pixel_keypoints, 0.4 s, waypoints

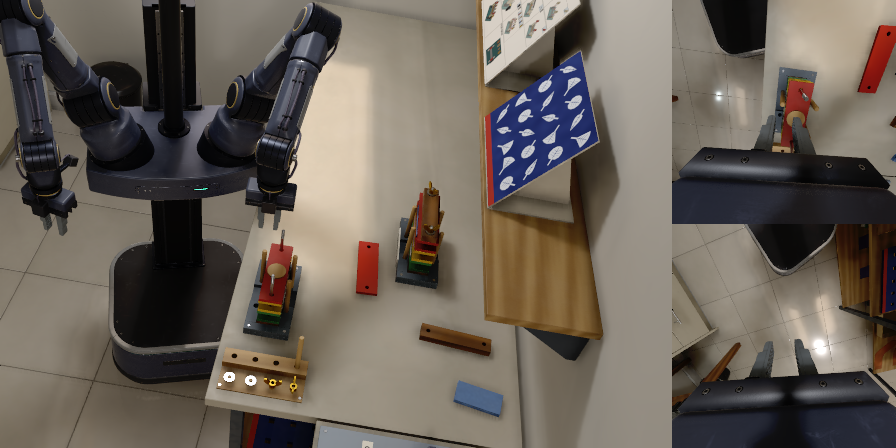R -661 7 1754, -13 68 72, 94 32 -14, 30. L -159 -2 1764, -13 68 72, 99 14 4, 24. Base. Camera 1535, 13 -68 -72

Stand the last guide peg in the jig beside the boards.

R213448500 L435443500441499500423495500 B515467562
